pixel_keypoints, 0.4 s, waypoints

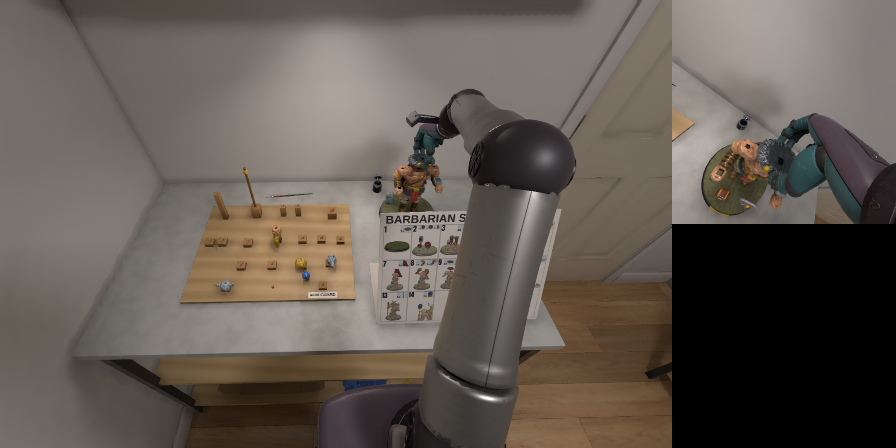R 248 -192 860, -2 66 75, -7 -75 66, 45, tips 14 14 124, 24 75 125, 6 75 125, -10 43 56, -22 42 51. Base. Camera 759, 0 -66 -75

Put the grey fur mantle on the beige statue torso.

R595343503586408508582392497t501521496i499489498m501489497r500500500l501500501
